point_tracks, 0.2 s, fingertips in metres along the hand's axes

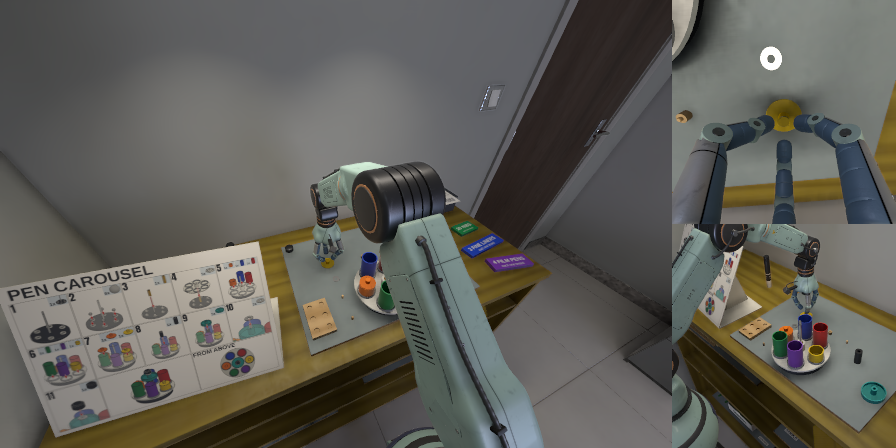R -31 112 801, 0 78 62, -96 -18 22, 25, tips 0 -20 146, 18 10 147, -18 11 147. Base. Camera 649, 0 -78 -62
0: (325.6, 228.6, 0.726)
1: (332.4, 255.6, 0.796)
2: (320.4, 253.0, 0.806)
3 thumb: (0.000, -0.020, 0.146)
4 index: (0.018, 0.010, 0.147)
5 middle: (-0.018, 0.011, 0.147)
base: (0.000, 0.000, 0.000)

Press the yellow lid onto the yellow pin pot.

0: (325.7, 231.4, 0.734)
1: (332.5, 257.9, 0.804)
2: (320.5, 255.3, 0.814)
4 index: (0.018, 0.010, 0.146)
